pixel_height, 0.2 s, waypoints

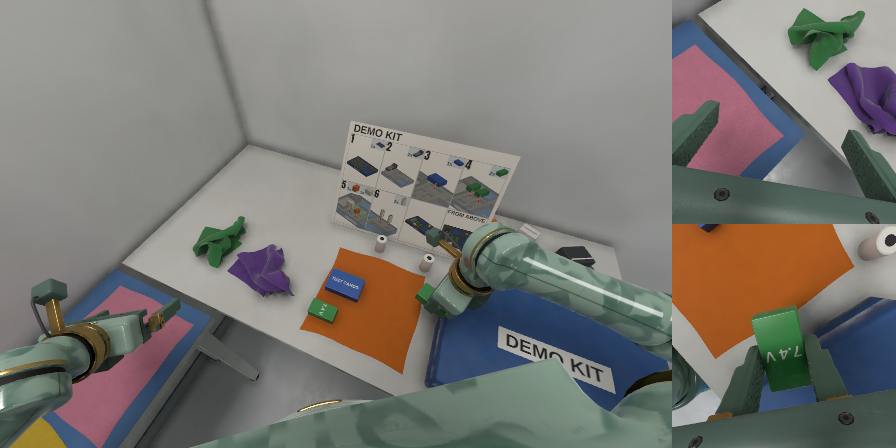R 205 516 213, -9 99 11, 69 -2 72, 36. L -355 470 171, -14 74 65, 98 2 19, 110. Base. Head -12 52. Camera 649, 0 78 62, 100 0 0

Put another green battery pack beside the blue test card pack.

R414303122500488500498 L138311178 B500500500
